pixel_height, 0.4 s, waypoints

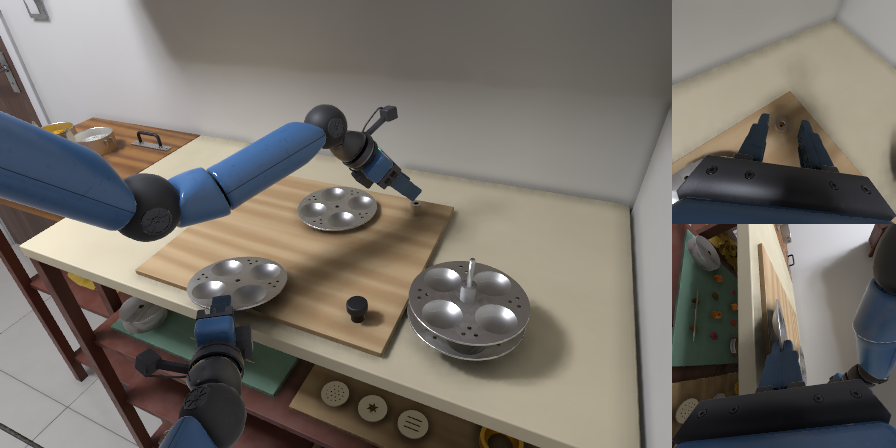R -213 505 517, -19 16 97, 4 -98 17, 3. L 112 466 789, 67 71 23, 32 0 -95, 42. Base. Camera 550, -4 57 82, 100 7 0

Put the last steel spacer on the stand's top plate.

R213277103520499496498 L414204034 B500500500
